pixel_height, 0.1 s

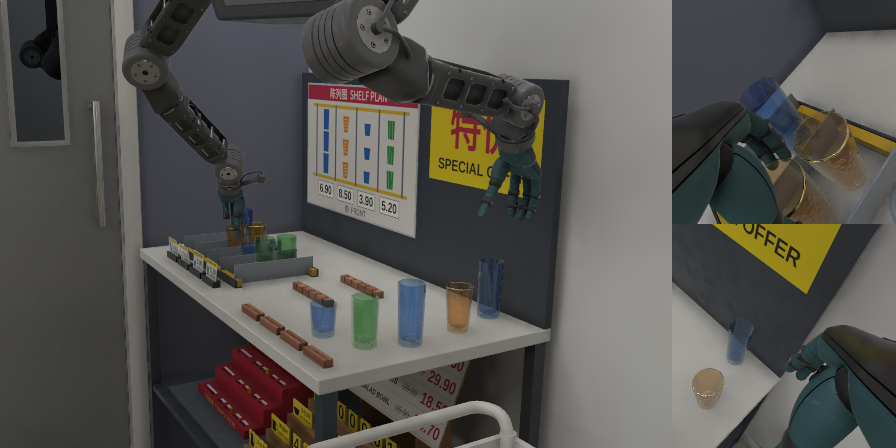R 297 249 1318, -24 97 3, 65 14 74, 96, tips 15 -12 123, 21 106 124, 4 106 125, -13 107 122. L -261 435 1981, 0 100 1, 11 1 -99, 62, tips 15 -8 125, 24 -85 125, 6 -85 125, -10 -40 63. Base. Camera 519, 0 20 98, 100 -1 0

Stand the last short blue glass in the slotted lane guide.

L236229084500500500501t500501500i500500500m500499500r500500503 B500500500
